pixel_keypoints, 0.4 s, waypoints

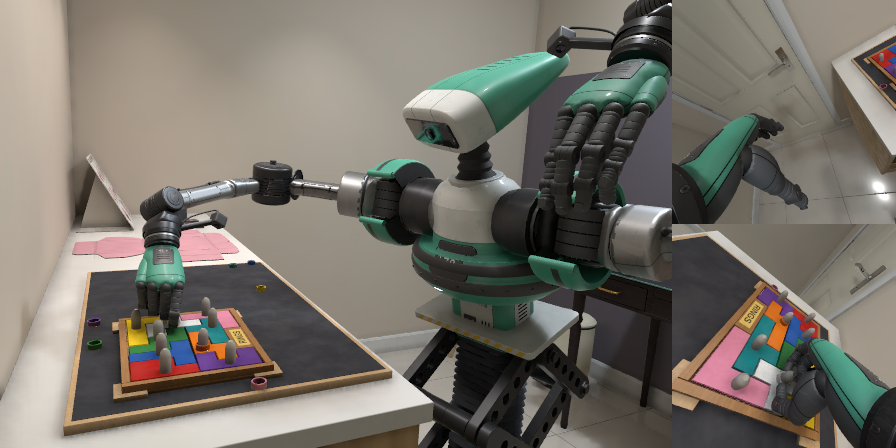R -281 175 857, -4 99 16, 32 16 -93, 8, tips 18 30 107, 18 62 108, 6 45 64, -10 42 58, -22 41 52. L 243 -28 492, -4 99 16, 77 -7 63, 96, tips 15 12 123, 21 -106 124, 4 -106 125, -13 -107 122, -28 -104 102. Base. Camera 348, 4 -99 -16

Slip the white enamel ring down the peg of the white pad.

R336549500337648497337654503t499500500i500499500m500500500r500500500l500500501 B500500500
